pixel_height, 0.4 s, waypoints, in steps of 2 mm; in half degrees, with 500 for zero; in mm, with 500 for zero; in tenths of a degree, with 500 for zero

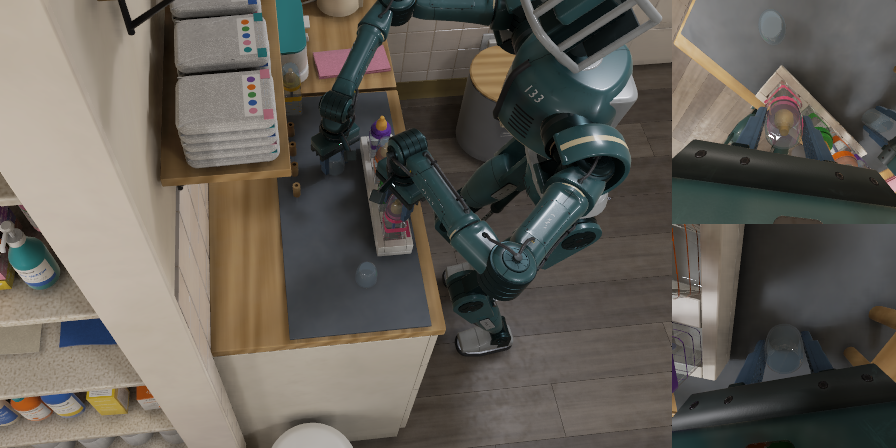R 15 1383 1021, 0 100 0, -81 0 -59, 47. L 149 1261 817, -1 100 0, -60 -1 80, 47. Base. Camera 2290, 1 85 52, 100 -1 0

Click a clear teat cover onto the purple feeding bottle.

R335148482500500500490 L396205515499501500515 B500500500
